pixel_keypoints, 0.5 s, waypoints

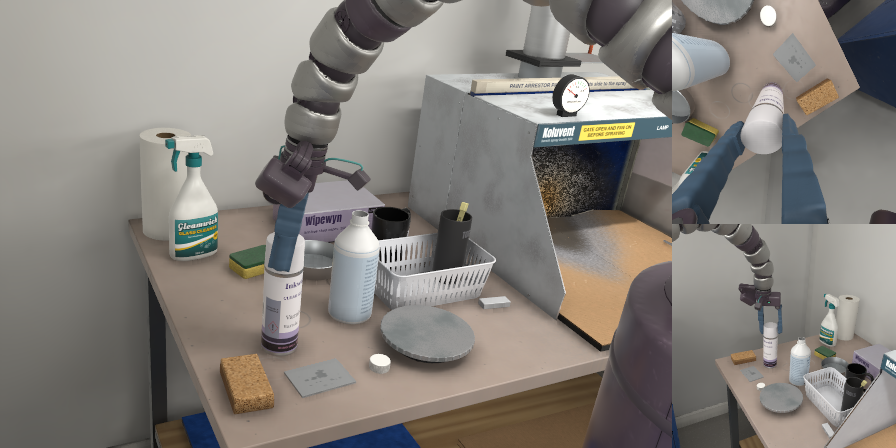R -90 60 1117, -23 88 41, -7 41 -91, 62. Camera 710, 9 -91 -41

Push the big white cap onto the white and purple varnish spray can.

R460450498448535494441565503
